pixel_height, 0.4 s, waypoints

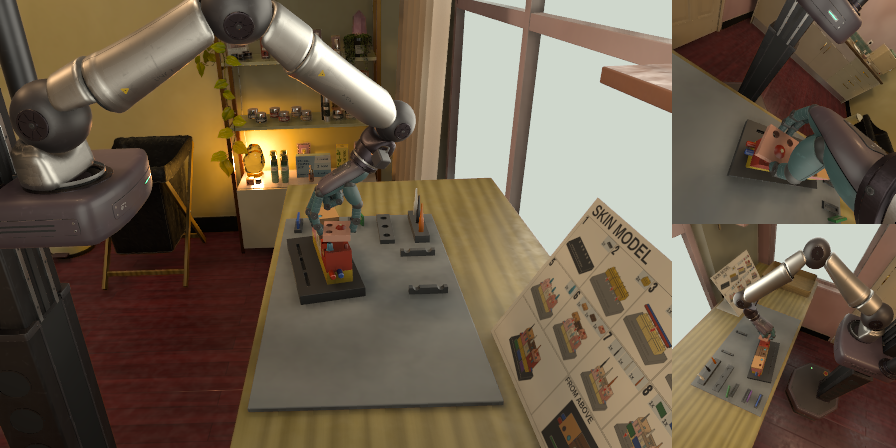R -17 461 947, 0 100 0, -100 0 5, 47, tips 14 15 124, 25 77 125, 7 78 125, -10 43 56, -22 41 51. Base. Camera 615, -2 43 90, 100 4 0

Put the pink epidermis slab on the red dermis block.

R334226146500473500485t504531492i498485497m499484496r500500500l500500500 B500500500
